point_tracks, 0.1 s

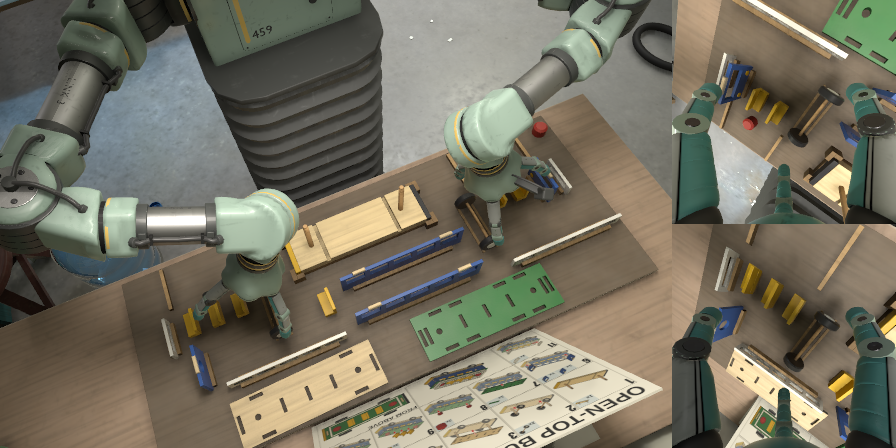R -146 126 853, -22 54 81, 90 -21 39, 142, tips 0 -82 147, 71 41 147, -71 41 147. L 287 -53 894, 40 29 87, -12 96 -27, 142, tips 0 82 147, 71 -41 147, -71 -41 147. Base. Camera 914, -9 -44 -89
0: (254.0, 265.0, 0.755)
1: (198.6, 312.3, 0.821)
2: (292.5, 286.2, 0.884)
3: (0.000, -0.082, 0.147)
4: (0.071, 0.041, 0.147)
5: (-0.071, 0.041, 0.147)
10: (489.7, 166.4, 0.789)
11: (497.5, 237.6, 0.872)
12: (500.3, 150.4, 0.916)
13: (0.000, 0.082, 0.147)
14: (0.071, -0.041, 0.147)
15: (-0.071, -0.041, 0.147)
base: (0.000, 0.000, 0.000)

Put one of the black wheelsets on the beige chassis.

0: (252.7, 268.5, 0.759)
1: (197.1, 315.5, 0.824)
2: (290.8, 290.0, 0.887)
10: (489.2, 170.5, 0.794)
11: (498.3, 240.6, 0.877)
12: (499.2, 153.5, 0.920)
